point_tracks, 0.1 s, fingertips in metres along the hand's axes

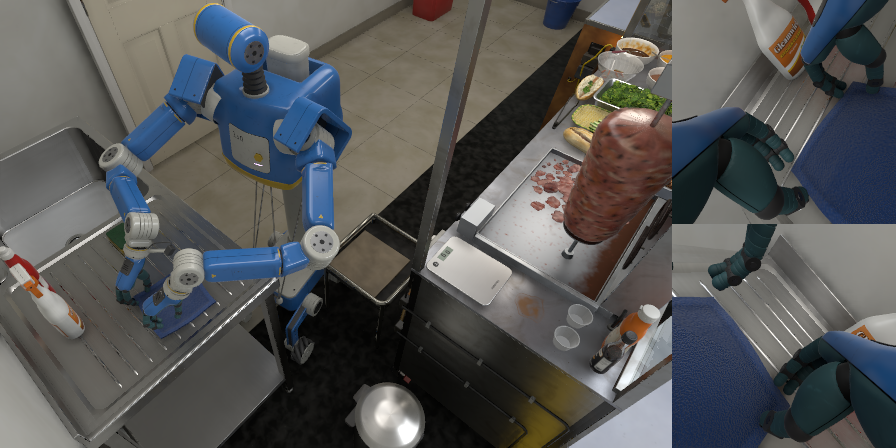R -559 203 1283, 1 64 77, -54 65 -54, 31, tips 15 24 124, 21 70 126, 4 70 126. L -447 251 1193, 1 64 77, 92 -32 25, 31, tips 15 -24 124, 21 -70 125, 4 -70 125. Base. Camera 2026, -1 -64 -77
0: (124.1, 270.6, 1.191)
1: (146.4, 287.4, 1.297)
2: (132.6, 300.6, 1.270)
3 thumb: (0.015, 0.024, 0.124)
4 index: (0.021, 0.070, 0.126)
5 middle: (0.004, 0.070, 0.126)
10: (152.2, 294.1, 1.101)
11: (176.7, 313.7, 1.200)
12: (157.3, 320.8, 1.187)
13 thumb: (0.015, -0.024, 0.124)
14 index: (0.021, -0.070, 0.125)
15 middle: (0.004, -0.070, 0.125)
base: (0.000, 0.000, 0.000)

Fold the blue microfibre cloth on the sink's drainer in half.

0: (124.2, 270.0, 1.192)
1: (146.5, 286.6, 1.298)
2: (132.6, 300.2, 1.270)
3 thumb: (0.015, 0.023, 0.124)
10: (147.3, 301.0, 1.116)
11: (171.5, 320.0, 1.214)
12: (152.1, 327.2, 1.201)
13 thumb: (0.015, -0.023, 0.124)
